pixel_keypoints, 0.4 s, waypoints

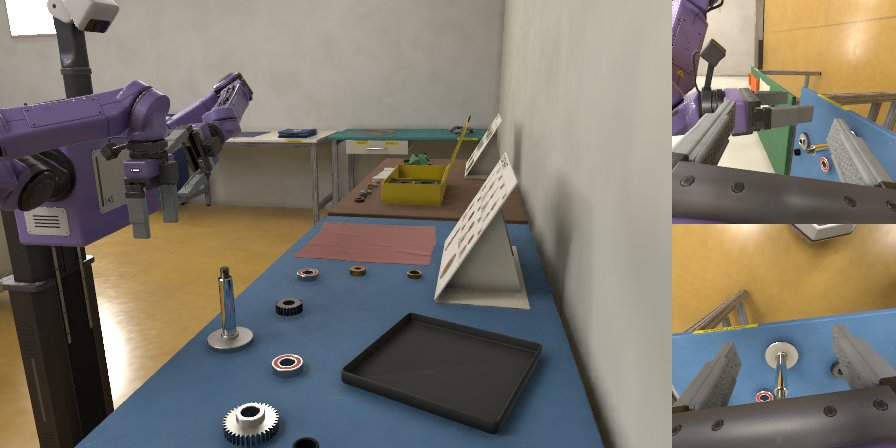R -329 -1 969, 2 96 27, 19 -27 94, 94. L -327 -110 1084, -28 60 -75, 21 80 56, 94. Base. Camera 466, -2 -96 -27

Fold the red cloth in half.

R314401500305511500336486500 L366379526360465577322424570
